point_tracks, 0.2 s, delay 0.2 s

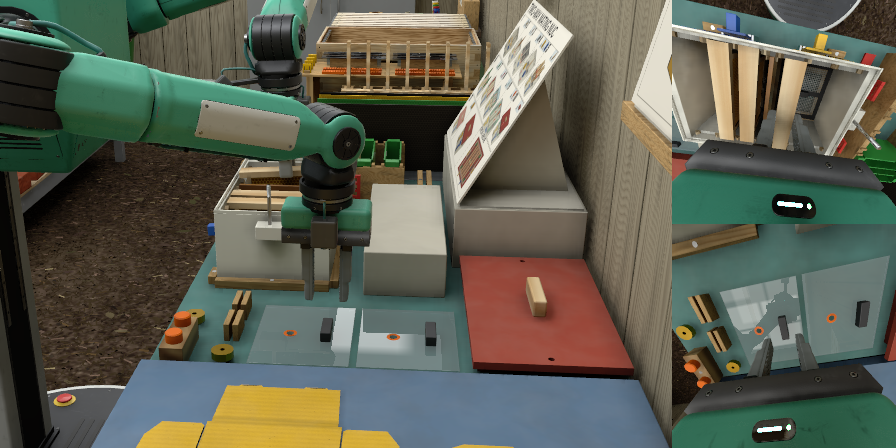R -12 86 1135, -1 93 37, 100 4 -8, 34. L -79 -93 1412, 6 93 36, 8 -37 93, 24. Base. Camera 1344, 0 -93 -36
0: (326.2, 202.7, 1.090)
1: (305.3, 287.9, 1.137)
2: (346.3, 289.9, 1.132)
10: (280.4, 93.3, 1.369)
11: (288.2, 161.8, 1.433)
12: (284.6, 170.1, 1.392)
base: (0.000, 0.000, 0.000)

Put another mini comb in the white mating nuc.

10: (279.4, 100.8, 1.373)
11: (285.1, 169.4, 1.435)
12: (281.8, 176.8, 1.399)
